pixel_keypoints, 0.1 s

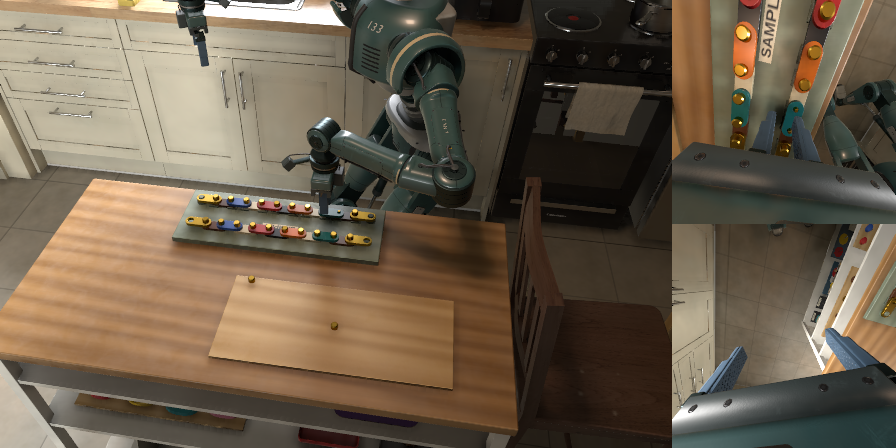R -365 -468 1569, 0 71 71, 32 67 -67, 110. L -26 -48 1424, 0 71 70, 16 -69 70, 24. Base. Camera 1043, 0 -71 -71

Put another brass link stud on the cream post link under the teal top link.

R357177500 L474424478477472480474490479 B500500500
